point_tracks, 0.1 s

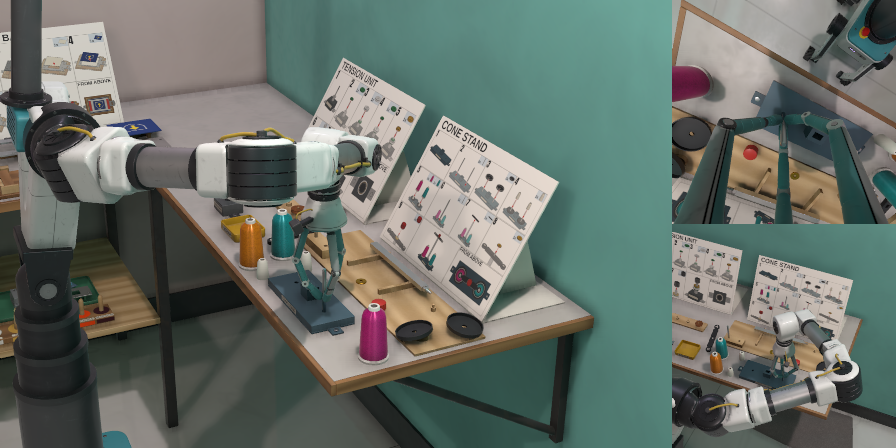R -22 133 2083, 0 91 41, -39 -38 84, 3, tips 0 -9 199, 7 3 199, -6 3 199. Base. Camera 1037, 0 -91 -41
0: (323.0, 235.8, 2.033)
1: (325.5, 295.8, 2.073)
2: (320.9, 290.6, 2.092)
3: (0.000, -0.009, 0.199)
4: (0.007, 0.003, 0.199)
5: (-0.006, 0.003, 0.199)
base: (0.000, 0.000, 0.000)

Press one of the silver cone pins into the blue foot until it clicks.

0: (323.1, 237.8, 2.034)
1: (325.3, 297.5, 2.076)
2: (321.3, 292.9, 2.092)
3: (0.000, 0.001, 0.196)
4: (-0.007, -0.005, 0.193)
5: (0.007, -0.006, 0.193)
